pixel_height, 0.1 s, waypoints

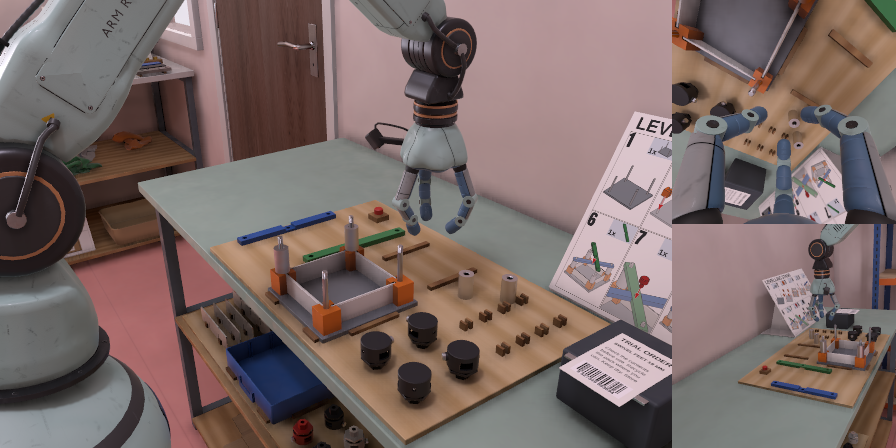R 128 378 812, 0 100 1, 83 0 56, 44, tips 0 -30 146, 26 15 146, -26 15 146. Base. Camera 517, -1 42 91, 100 3 0

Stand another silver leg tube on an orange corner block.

R464245096500500498499t500500500i501500500m500500500 B500500500
